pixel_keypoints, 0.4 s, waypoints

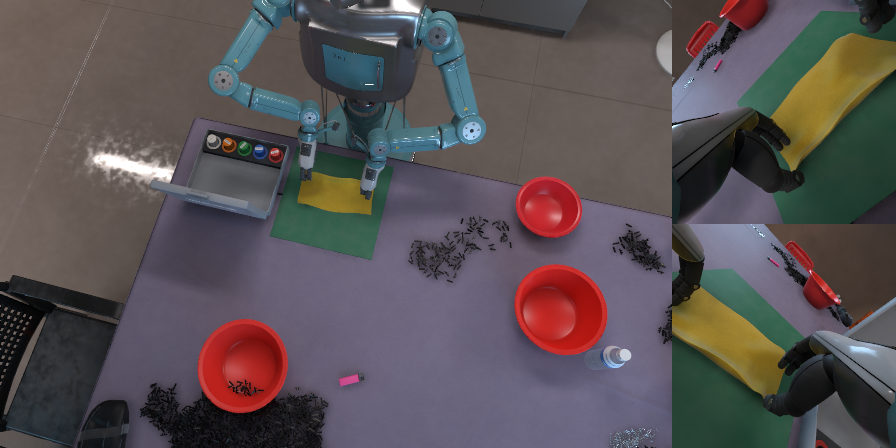R -87 -190 1888, 5 31 95, -26 92 -29, 44, tips 15 17 124, 21 76 125, 4 76 125. L 115 -141 1897, 11 8 99, 25 -97 5, 44, tips 15 -17 124, 21 -75 125, 5 -76 125. Base. Camera 1800, -5 -31 -95

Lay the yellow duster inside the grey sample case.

R472396504477408503474429504t500500500i500500500m500500500 L529418492532421495528451488t500500500i500499500m499500500 B500500500
